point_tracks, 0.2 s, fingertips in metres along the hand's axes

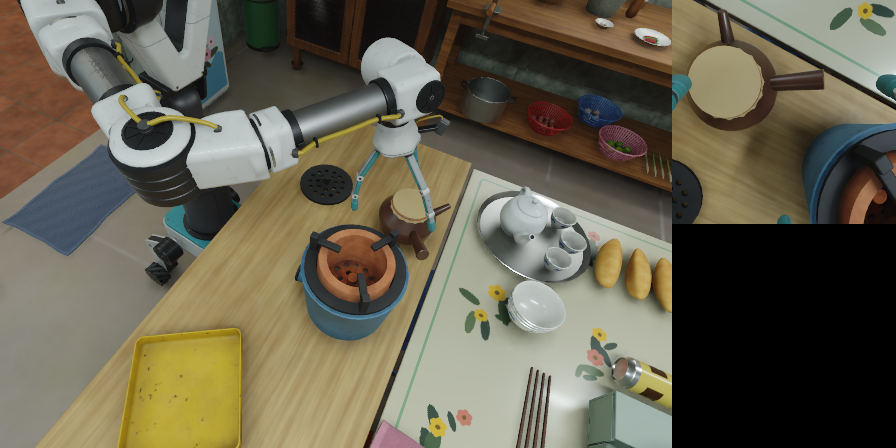R 135 -52 811, 17 64 75, -47 72 -51, 175, tips 0 -97 200, 84 48 200, -83 49 200. Camera 1539, 9 -60 -80
0: (396.5, 154.4, 0.721)
1: (415.9, 168.4, 0.861)
2: (380.6, 232.5, 0.761)
3 thumb: (0.000, -0.097, 0.200)
4 index: (0.084, 0.048, 0.200)
5 middle: (-0.083, 0.049, 0.200)

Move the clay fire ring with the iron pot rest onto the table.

0: (391.4, 154.6, 0.696)
1: (420.8, 172.5, 0.826)
2: (365.6, 231.8, 0.744)
4 index: (0.083, 0.049, 0.200)
5 middle: (-0.083, 0.048, 0.200)
